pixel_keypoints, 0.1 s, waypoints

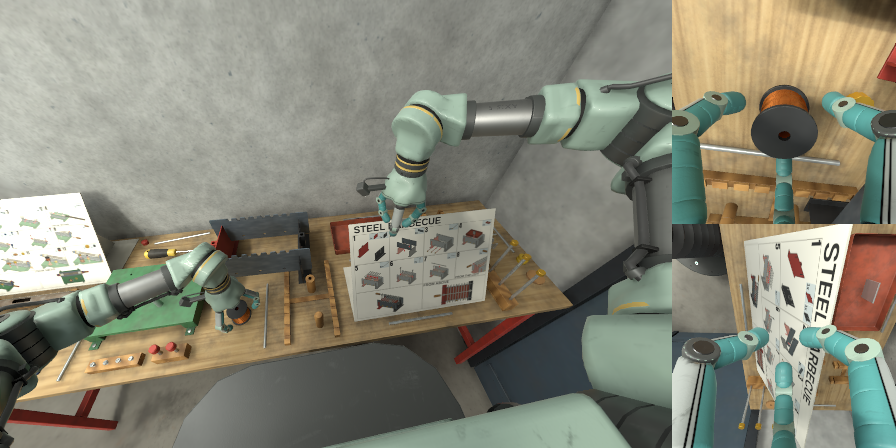R 141 -1 550, 0 69 72, 34 -68 65, 34, tips 0 -25 147, 22 13 146, -22 13 146. L -287 252 677, 0 70 72, -76 -47 45, 78, tips 0 47 147, 41 -24 147, -41 -23 147. Base. Camera 1523, 0 -69 -72

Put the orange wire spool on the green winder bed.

R569436500t500500500i500500500m499500500 L387597501393613497410642503t500496500i496503500m504502500 B500500500
